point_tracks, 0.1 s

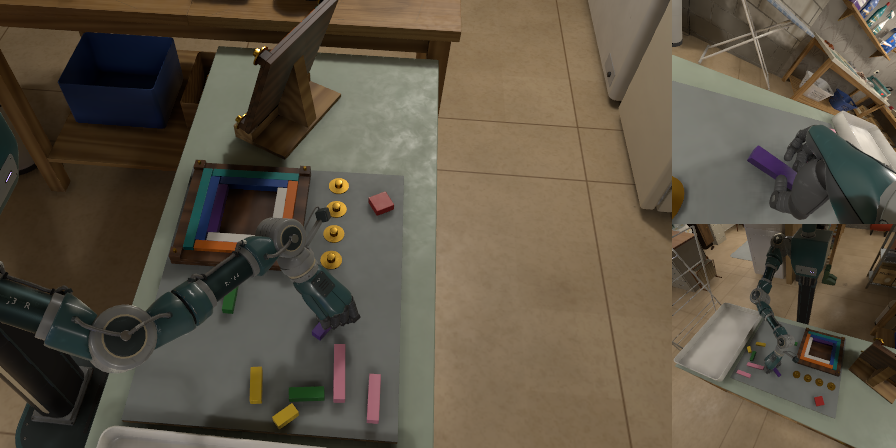R -4 179 1254, 1 59 80, 80 47 -36, 11, tips 17 29 107, 18 66 108, 6 43 74, -10 41 66, -21 39 60. Base. Camera 1144, -1 -59 -81
0: (332.1, 281.9, 1.157)
1: (326.6, 309.3, 1.259)
2: (339.1, 317.5, 1.248)
3: (0.017, 0.029, 0.107)
4: (0.018, 0.066, 0.108)
5: (0.006, 0.043, 0.074)
6: (-0.010, 0.041, 0.066)
7: (-0.021, 0.039, 0.060)
base: (0.000, 0.000, 0.000)

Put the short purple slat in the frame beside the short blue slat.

0: (332.0, 283.1, 1.161)
1: (327.2, 310.7, 1.262)
2: (338.5, 318.1, 1.252)
3: (0.018, 0.029, 0.107)
4: (0.018, 0.061, 0.108)
